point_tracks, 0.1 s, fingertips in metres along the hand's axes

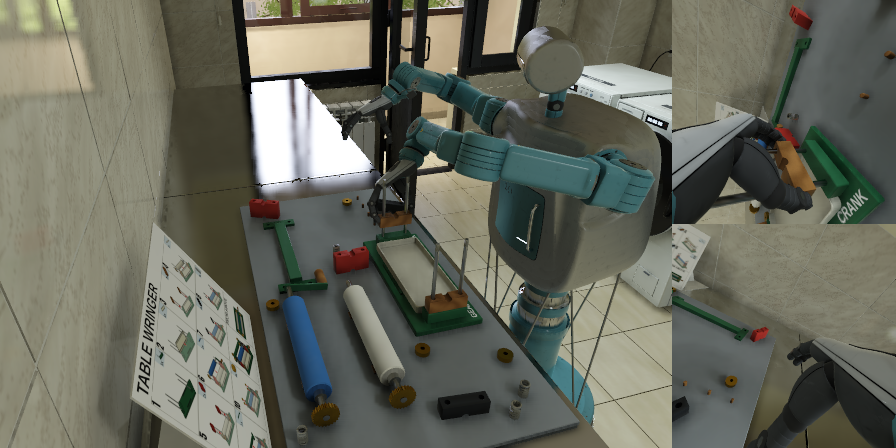R 95 -257 1502, -9 96 27, -99 -6 -9, 96, tips 15 -21 118, 21 115 119, 5 115 120. L 149 -23 1252, 15 99 0, 97 -14 22, 78, tips 16 -3 124, 21 -95 125, 4 -96 126. Base. Camera 713, -2 -87 -50
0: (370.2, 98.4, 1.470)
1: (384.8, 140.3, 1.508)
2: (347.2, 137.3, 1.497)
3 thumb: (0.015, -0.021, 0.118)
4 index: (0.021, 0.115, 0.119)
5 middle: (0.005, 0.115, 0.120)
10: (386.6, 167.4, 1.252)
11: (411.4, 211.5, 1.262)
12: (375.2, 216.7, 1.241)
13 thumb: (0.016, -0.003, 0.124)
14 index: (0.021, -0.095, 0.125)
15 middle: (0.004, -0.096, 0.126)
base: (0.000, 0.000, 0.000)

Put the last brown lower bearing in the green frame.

0: (370.2, 98.3, 1.470)
1: (384.8, 140.3, 1.508)
2: (347.2, 137.2, 1.497)
3 thumb: (0.016, -0.021, 0.118)
10: (386.3, 176.6, 1.265)
11: (408.2, 220.6, 1.274)
12: (377.7, 225.1, 1.256)
13 thumb: (0.017, -0.039, 0.120)
14 index: (0.020, -0.069, 0.125)
15 middle: (0.004, -0.083, 0.125)
